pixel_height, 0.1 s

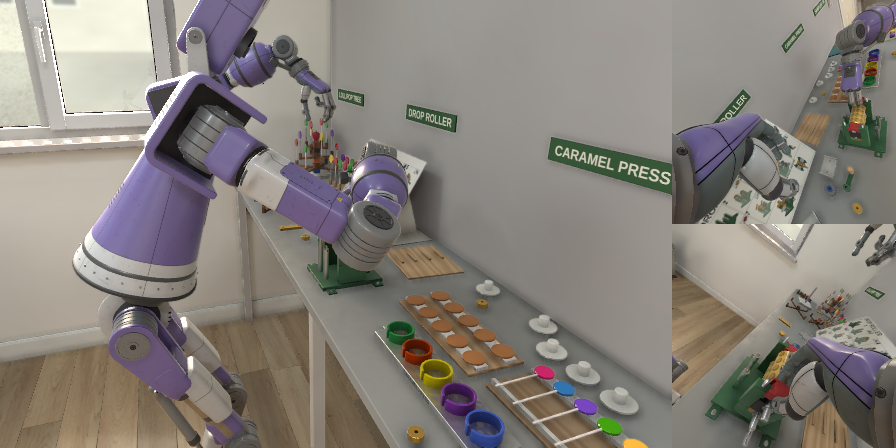R 45 426 1128, 0 100 1, -35 0 94, 20, tips 15 29 124, 23 65 125, 6 65 125, -10 42 56. L -58 199 1463, 0 100 1, -94 0 33, 38, tips 15 -21 124, 24 -73 125, 6 -73 125, -10 -40 66. Base. Camera 592, 0 35 94, 100 -1 0

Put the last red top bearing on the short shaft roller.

R351226165500500500485t501513496i499493498m500495498r500500500 L316116393t500500500i500500500m500500500r500500499 B500500500
